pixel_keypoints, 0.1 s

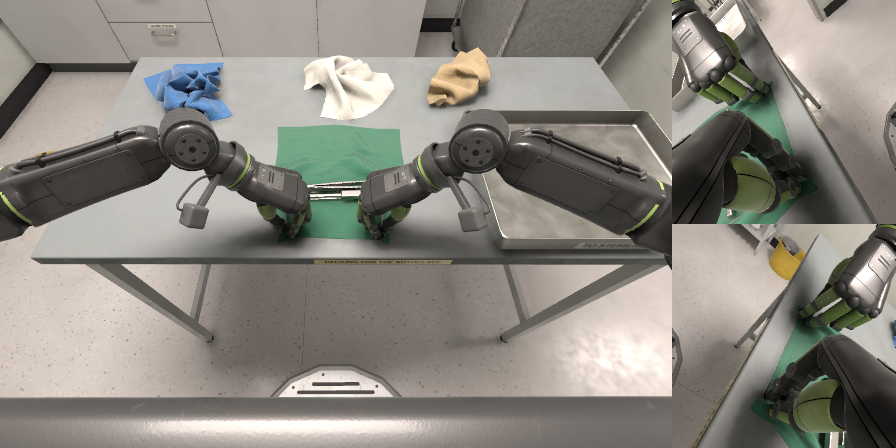R 75 8 571, 0 52 86, -100 -1 0, 0, tips 15 39 126, 24 50 125, 7 51 127, -10 41 65, -21 40 58. L -81 7 572, 1 53 85, -100 0 1, 0, tips 15 -38 125, 24 -49 125, 7 -50 126, -10 -41 66, -21 -39 60. Base. Head 0 58. Camera 1325, 0 -53 -85

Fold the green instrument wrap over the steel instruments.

R551443502548506501537506501t504536484i495484493m497482490r500500497l500500498 L443440502447504501461504501t504467485i496512494m497517491r500500497l501500497 B500500500
